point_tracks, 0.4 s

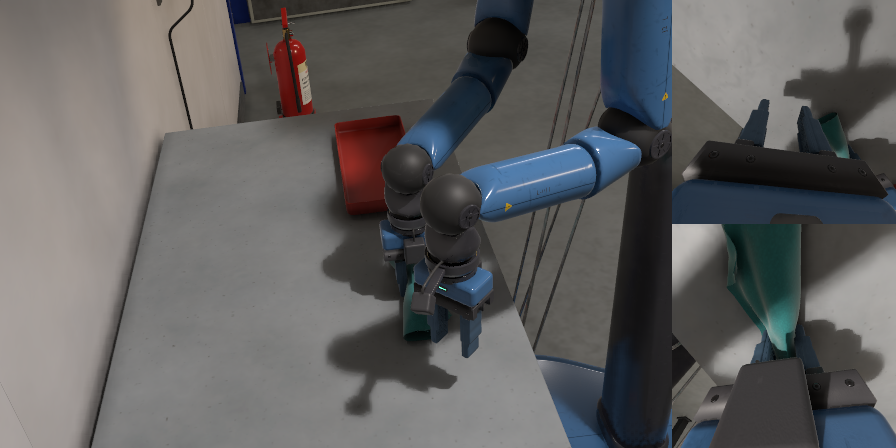R 130 101 1298, 11 82 56, -99 12 1, 30. L 164 158 1089, 11 82 57, -74 -31 59, 40. Base. Camera 847, -11 -82 -57
0: (409.8, 224.4, 1.231)
1: (428.8, 282.1, 1.298)
2: (399.0, 285.7, 1.299)
10: (451.6, 269.2, 1.021)
11: (435.8, 328.5, 1.107)
12: (472.0, 345.9, 1.071)
base: (0.000, 0.000, 0.000)

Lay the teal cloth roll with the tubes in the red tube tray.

0: (409.7, 220.7, 1.226)
1: (425.8, 279.2, 1.293)
2: (401.7, 282.1, 1.294)
10: (451.7, 269.0, 1.021)
11: (435.9, 328.3, 1.107)
12: (472.1, 345.7, 1.071)
